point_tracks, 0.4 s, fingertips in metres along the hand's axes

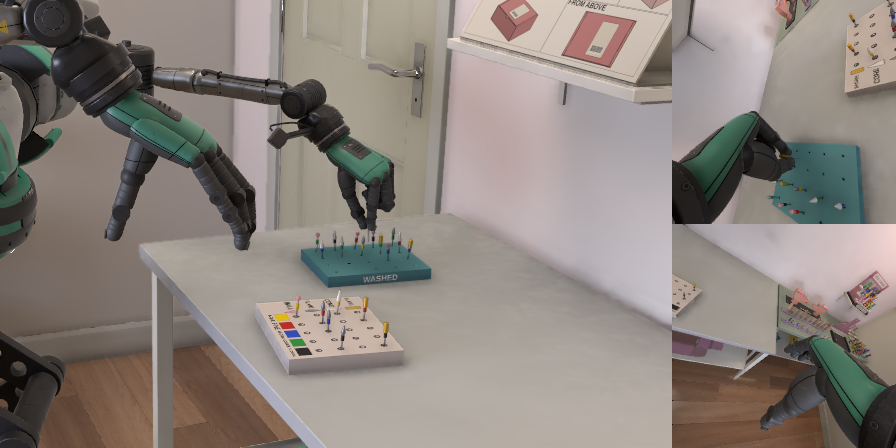R -147 5 1044, -4 95 30, 100 2 8, 96, tips 15 -12 123, 21 106 124, 4 106 125, -13 107 122, -28 104 102. L 54 -3 1781, 14 90 41, -82 -13 56, 0, tips 15 -35 125, 17 -51 125, 7 -44 73, -10 -40 65, -21 -39 58. Camera 614, 4 -95 -30
0: (177.1, 101.9, 1.009)
1: (114.1, 227.6, 1.040)
2: (239.5, 230.0, 1.049)
3 thumb: (0.015, -0.012, 0.123)
4 index: (0.021, 0.106, 0.124)
5 middle: (0.004, 0.106, 0.125)
6 ring: (-0.013, 0.107, 0.122)
7 little: (-0.028, 0.104, 0.102)
10: (358.7, 151.4, 1.731)
11: (363.5, 220.4, 1.786)
12: (374.0, 222.0, 1.775)
13 thumb: (0.015, -0.035, 0.125)
14 index: (0.017, -0.051, 0.125)
15 middle: (0.007, -0.044, 0.073)
16 ring: (-0.010, -0.040, 0.065)
17 little: (-0.021, -0.039, 0.058)

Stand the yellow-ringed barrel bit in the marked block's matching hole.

0: (177.3, 102.2, 1.009)
1: (114.3, 227.9, 1.040)
2: (239.7, 230.4, 1.049)
10: (353.8, 159.9, 1.633)
11: (359.0, 232.9, 1.688)
12: (370.4, 234.4, 1.677)
13 thumb: (0.015, -0.039, 0.124)
14 index: (0.016, -0.052, 0.125)
